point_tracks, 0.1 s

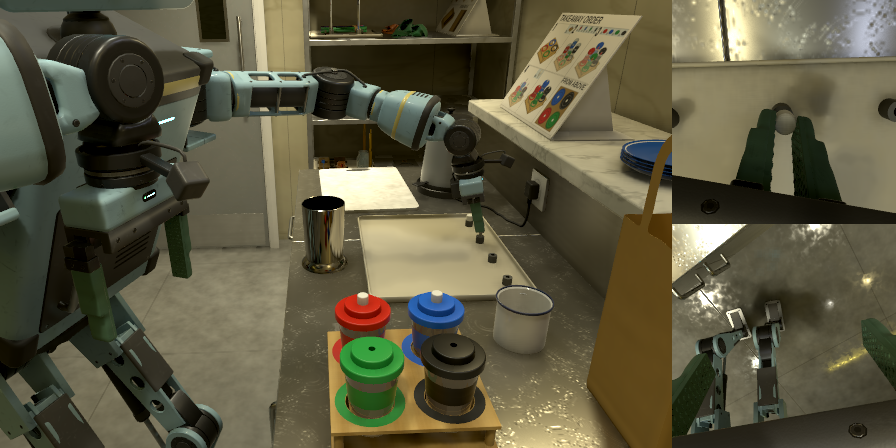R -189 69 509, 1 92 40, -32 38 -87, 110. L 327 2 1166, 26 91 32, -23 38 -89, 14. Base. Camera 517, -1 -92 -40
0: (123.6, 177.8, 0.461)
1: (182.6, 263.4, 0.565)
2: (98.0, 329.1, 0.452)
10: (468.9, 174.4, 1.127)
11: (478.4, 226.7, 1.151)
12: (478.1, 220.9, 1.181)
base: (0.000, 0.000, 0.000)

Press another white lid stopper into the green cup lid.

0: (123.2, 177.7, 0.461)
1: (182.3, 263.3, 0.565)
2: (97.5, 329.0, 0.452)
10: (467.5, 165.1, 1.100)
11: (477.1, 218.5, 1.126)
12: (477.1, 213.7, 1.152)
